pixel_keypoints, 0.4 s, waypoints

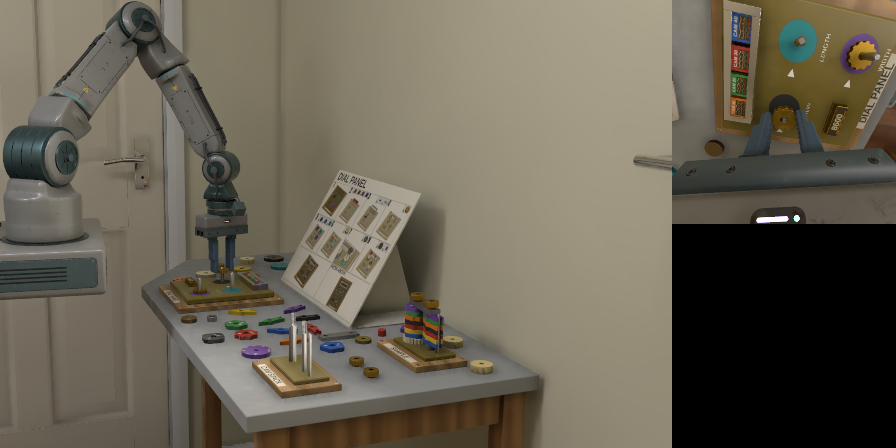R -258 95 2008, -1 98 18, -79 10 -61, 28. Base. Camera 513, 1 -98 -18

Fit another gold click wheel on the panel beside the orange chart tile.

R386496502390573498382575506 B500500500
